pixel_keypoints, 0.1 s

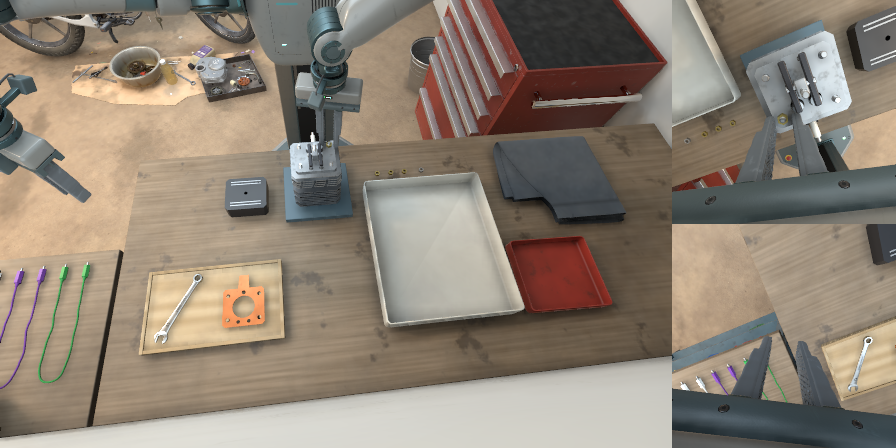R -527 -66 673, -2 44 90, 91 38 -16, 33. L -16 -201 798, -2 44 90, -99 -12 4, 22. Base. Camera 813, 2 -44 -90

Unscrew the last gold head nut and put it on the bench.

R191394500229442500249456500 L495316499487367506502382492 B500500500
